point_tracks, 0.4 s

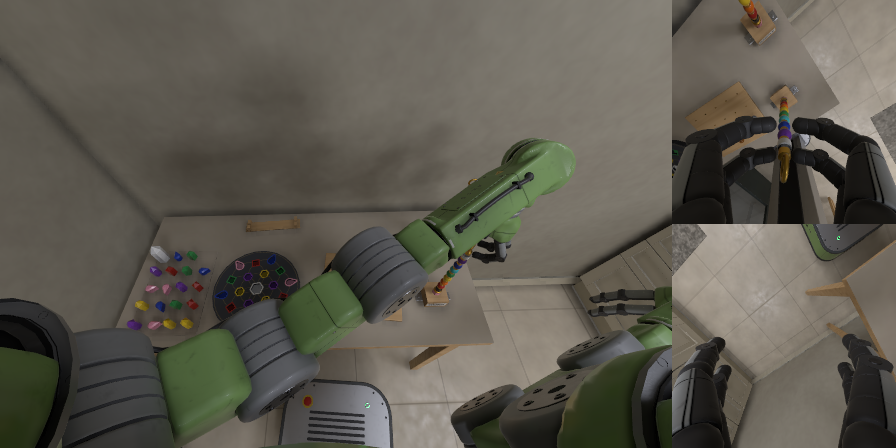R 646 217 572, 0 58 81, -83 -46 33, 126, tips 18 -74 147, 18 74 147, -18 74 147, -18 -74 147. L 312 56 619, 0 58 81, 79 49 -36, 15, tips 18 15 130, 18 -15 131, -18 -16 131, -18 17 130. Base. Camera 812, 0 -58 -81
0: (696.0, 305.3, 0.474)
1: (677.2, 344.4, 0.548)
2: (595.7, 304.9, 0.596)
3: (0.018, -0.074, 0.147)
4: (0.018, 0.074, 0.147)
5: (-0.018, 0.074, 0.147)
6: (-0.018, -0.074, 0.147)
10: (493.6, 215.7, 0.522)
11: (476.2, 250.8, 0.613)
12: (461.6, 242.9, 0.625)
13: (0.018, 0.015, 0.130)
14: (0.018, -0.015, 0.131)
15: (-0.018, -0.016, 0.131)
16: (-0.018, 0.017, 0.130)
base: (0.000, 0.000, 0.000)

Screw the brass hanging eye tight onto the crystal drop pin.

0: (696.0, 305.4, 0.474)
1: (677.2, 344.4, 0.547)
2: (595.6, 305.0, 0.596)
10: (493.6, 215.8, 0.522)
11: (474.4, 249.9, 0.614)
12: (463.3, 243.9, 0.624)
13: (0.018, 0.012, 0.129)
14: (0.018, -0.008, 0.128)
15: (-0.018, -0.008, 0.128)
16: (-0.018, 0.009, 0.128)
